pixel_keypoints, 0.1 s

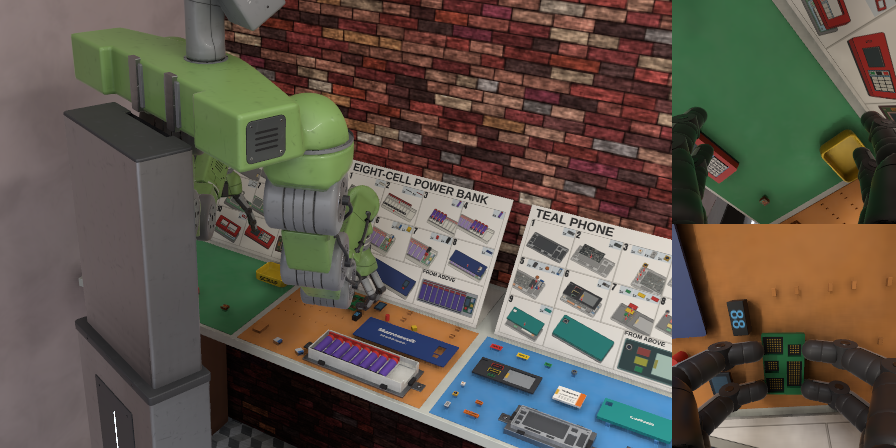R 44 185 1925, -2 90 43, -83 -25 50, 28, tips 18 -22 130, 18 22 130, -18 21 130, -18 -22 131. L -277 6 2027, -4 90 44, 96 -10 27, 126, tips 18 74 147, 18 -74 147, -18 -74 147, -18 74 147. Base. Camera 1029, 4 -89 -45

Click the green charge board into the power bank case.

R524547481528619484516613480t500504499i500493497m500493497r500509496 L386435500 B500500500
